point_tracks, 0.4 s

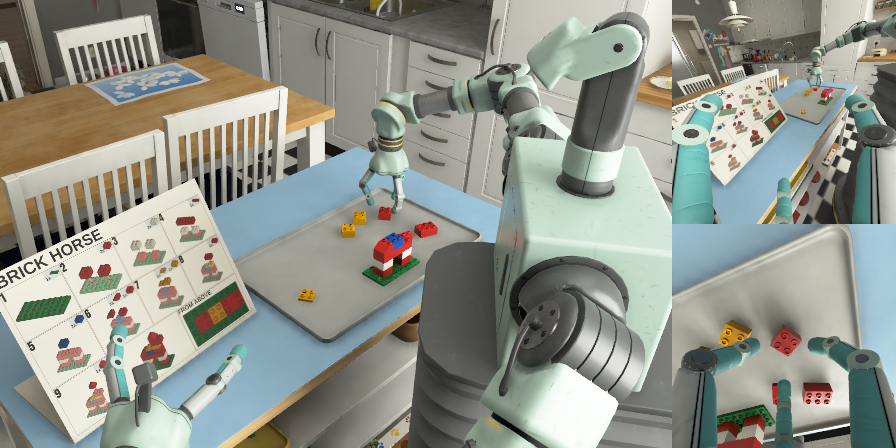R 128 -57 1581, -1 85 53, 100 6 -7, 62, tips 0 -39 146, 34 19 147, -34 20 147. L -191 179 757, 7 -41 91, 93 -31 -21, 142, tips 0 82 147, 71 -41 147, -71 -41 147. Base. Camera 1676, 1 -84 -54
0: (388.3, 157.0, 1.518)
1: (369.5, 199.4, 1.584)
2: (402.1, 201.1, 1.579)
3: (0.000, -0.039, 0.146)
4: (0.034, 0.019, 0.147)
5: (-0.034, 0.020, 0.147)
10: (140.7, 444.6, 0.648)
11: (236.2, 354.0, 0.739)
12: (118.5, 388.5, 0.774)
13: (0.000, 0.082, 0.147)
14: (0.071, -0.041, 0.147)
15: (-0.071, -0.041, 0.147)
base: (0.000, 0.000, 0.000)

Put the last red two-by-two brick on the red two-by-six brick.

0: (387.8, 158.3, 1.530)
1: (369.4, 199.4, 1.600)
2: (401.5, 202.5, 1.588)
10: (140.8, 444.9, 0.648)
11: (236.2, 354.2, 0.739)
12: (118.4, 388.6, 0.774)
